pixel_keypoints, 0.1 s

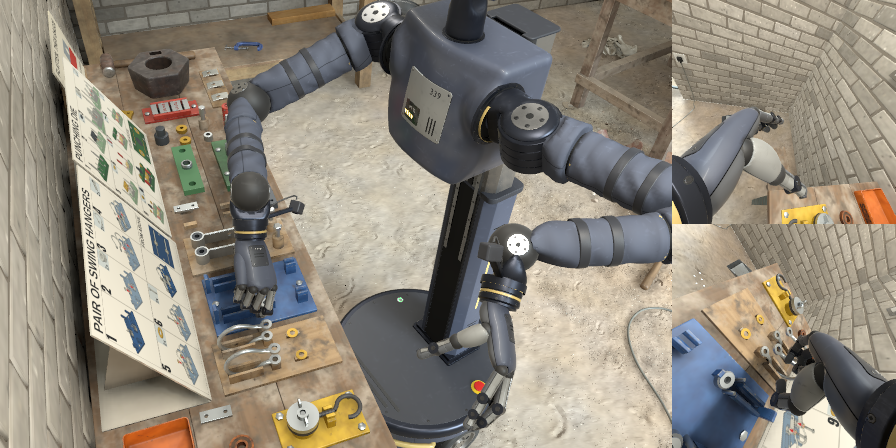R -163 155 1202, -35 75 56, 46 65 -60, 16, tips 18 25 106, 17 68 108, 7 44 74, -10 41 66, -21 39 59. L 158 230 894, -75 64 18, -49 -71 50, 96, tips 15 12 123, 21 -106 124, 4 -106 125, -13 -107 122, -28 -104 102. Base. Camera 1025, 3 -72 -69

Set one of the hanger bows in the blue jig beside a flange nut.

R437559492407615487414639483t500500501i500499500m500500500r500500500l500500500 L677664500 B500500500
